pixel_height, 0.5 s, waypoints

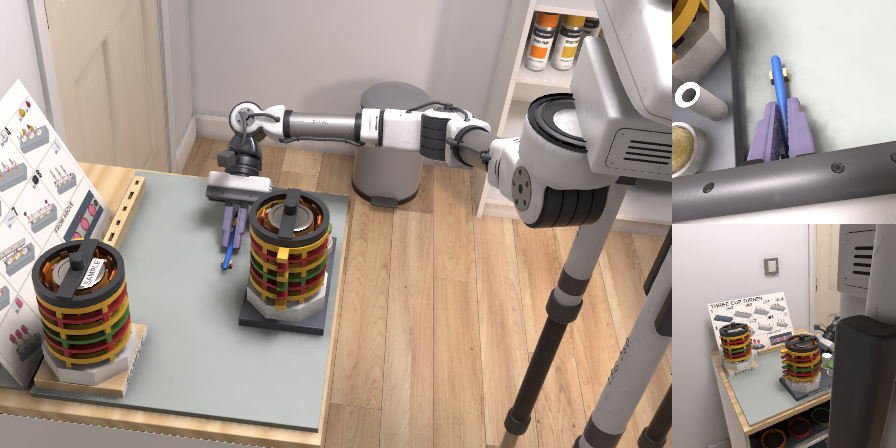R -109 976 1094, -7 65 -75, -100 0 9, 9. Base. Camera 1005, 5 64 76, 100 -8 0

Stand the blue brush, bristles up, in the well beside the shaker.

R231226066505506499491
